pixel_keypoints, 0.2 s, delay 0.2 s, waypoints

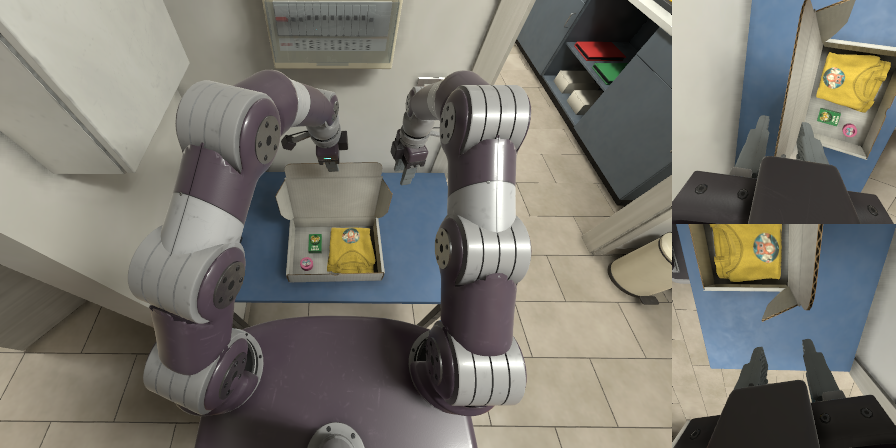R 187 -141 804, 0 52 85, -22 -83 51, 43. L -8 -170 764, 11 24 96, 1 97 -24, 35. Base. Head 0 58. Camera 912, 0 -53 -85

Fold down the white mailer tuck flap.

R575374501569436500562411501 L489381557495424550495403546 B501500500
